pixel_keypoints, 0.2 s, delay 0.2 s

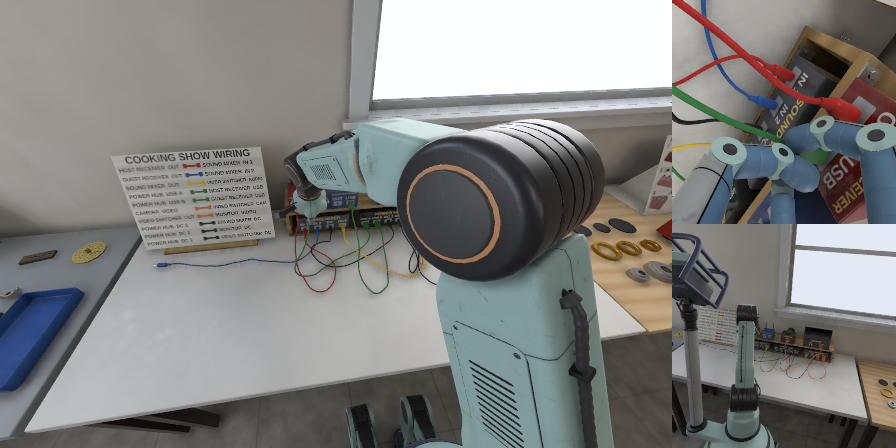R -77 -25 689, -7 37 93, -11 -93 36, 9, tips 0 16 114, 10 4 132, -9 4 132. Base. Head -8 45. Camera 596, 0 -71 -71

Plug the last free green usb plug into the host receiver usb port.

R473457477475495477474477482t500465520i502503500m496504501 E500500
